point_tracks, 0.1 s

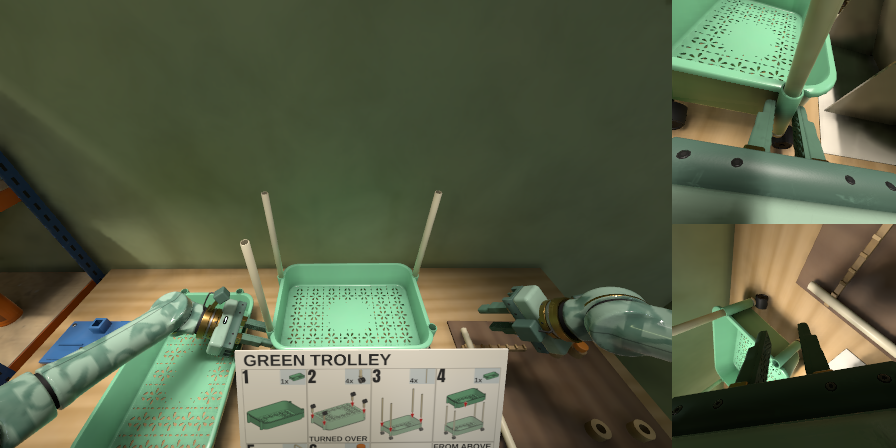R 334 202 546, -32 31 89, 53 84 -10, 32. L -155 263 594, 90 35 27, 0 61 -79, 21. Base. Head 0 38. Camera 1457, 0 -79 -61
0: (550.5, 318.0, 0.439)
1: (483.0, 306.2, 0.549)
2: (497.3, 327.3, 0.544)
10: (216.2, 323.0, 0.562)
11: (266.9, 344.0, 0.578)
12: (270.5, 327.2, 0.611)
base: (0.000, 0.000, 0.000)
head: (0.001, 0.660)

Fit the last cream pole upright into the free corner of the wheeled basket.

0: (552.0, 347.4, 0.426)
1: (484.7, 327.2, 0.539)
2: (502.7, 343.6, 0.539)
10: (216.3, 322.9, 0.562)
11: (267.8, 339.6, 0.587)
12: (269.6, 331.4, 0.603)
